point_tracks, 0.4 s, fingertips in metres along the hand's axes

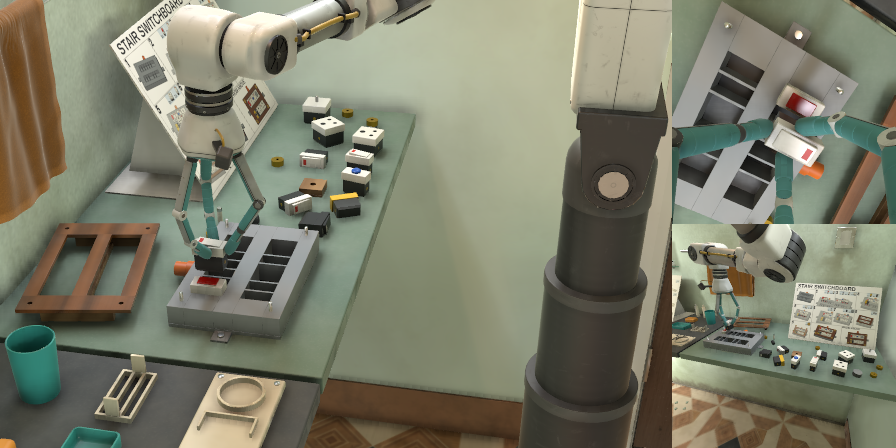R -162 29 1345, -2 87 49, -98 -12 18, 21, tips 0 -16 198, 15 9 199, -15 9 199. Base. Camera 779, -1 -87 -49
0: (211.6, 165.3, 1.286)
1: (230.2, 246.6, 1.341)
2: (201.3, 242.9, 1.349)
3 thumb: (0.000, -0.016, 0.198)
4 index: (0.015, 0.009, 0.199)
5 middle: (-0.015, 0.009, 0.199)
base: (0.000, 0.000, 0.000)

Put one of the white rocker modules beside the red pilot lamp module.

0: (215.9, 182.4, 1.296)
1: (227.7, 260.8, 1.355)
2: (209.4, 258.3, 1.359)
3 thumb: (0.000, -0.004, 0.194)
4 index: (-0.007, -0.001, 0.190)
5 middle: (0.007, 0.000, 0.190)
